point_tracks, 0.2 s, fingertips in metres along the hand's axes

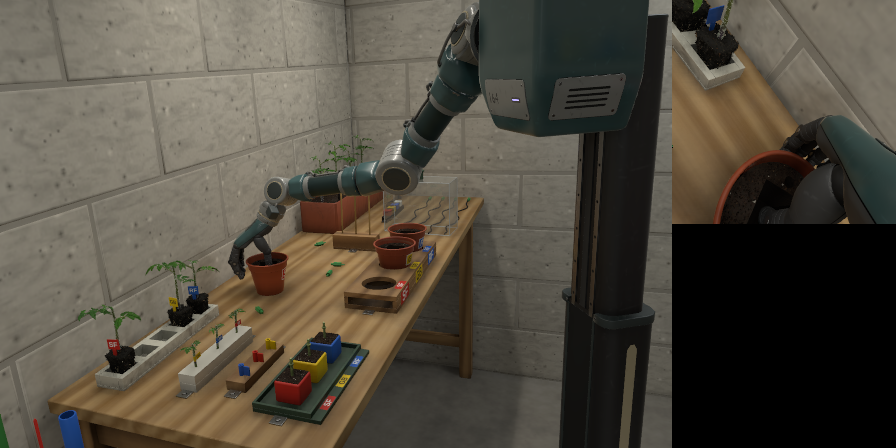R -211 123 1427, 14 95 26, -99 14 3, 53, tips 15 13 124, 21 80 126, 4 81 126, -13 81 122, -27 83 110. Base. Camera 549, -6 -96 -27
0: (244.6, 226.3, 1.395)
1: (267.1, 268.8, 1.426)
2: (239.3, 272.6, 1.428)
3 thumb: (0.015, 0.013, 0.124)
4 index: (0.021, 0.080, 0.126)
5 middle: (0.004, 0.081, 0.126)
6 ring: (-0.013, 0.081, 0.122)
7 little: (-0.027, 0.083, 0.110)
base: (0.000, 0.000, 0.000)

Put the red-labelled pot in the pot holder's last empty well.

0: (244.7, 226.3, 1.396)
1: (266.7, 268.9, 1.426)
2: (239.8, 272.5, 1.428)
3 thumb: (0.015, 0.015, 0.124)
4 index: (0.021, 0.078, 0.126)
5 middle: (0.004, 0.078, 0.126)
6 ring: (-0.013, 0.078, 0.122)
7 little: (-0.027, 0.082, 0.110)
